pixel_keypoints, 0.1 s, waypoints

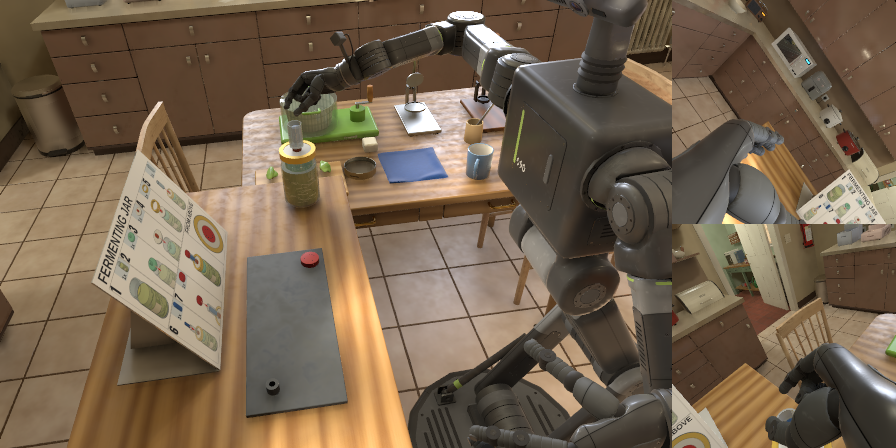R -104 -283 1252, -62 78 4, -58 -50 65, 16, tips 15 25 124, 15 69 125, 7 43 74, -10 41 63, -21 39 58. L 181 175 536, -74 -31 59, 62 -64 45, 96, tips 15 12 123, 21 -106 124, 4 -106 125, -13 -107 122, -28 -104 102. Base. Camera 1718, -5 -78 -62

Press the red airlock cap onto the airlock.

R487262496t500500500i500499500m500500500r500500502l500500501 L796847500 B500499500
